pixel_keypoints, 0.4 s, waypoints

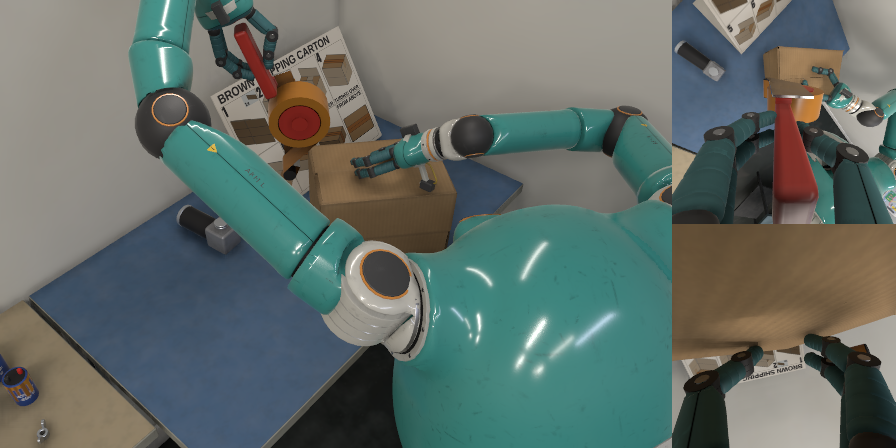R 64 -125 1227, -73 11 68, -58 43 -69, 45, tips 0 -32 146, 12 30 147, -12 30 147. L -129 -261 1022, 38 64 67, 92 -32 -21, 16, tips 0 17 145, 12 -16 147, -12 -16 146. Base. Camera 1786, 0 -73 -69

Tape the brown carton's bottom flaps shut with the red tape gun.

R579390504539400503522415506t500502500i500498499m500500500 L428139523473218520461228517t500474485i500522490m500520491 B500500500
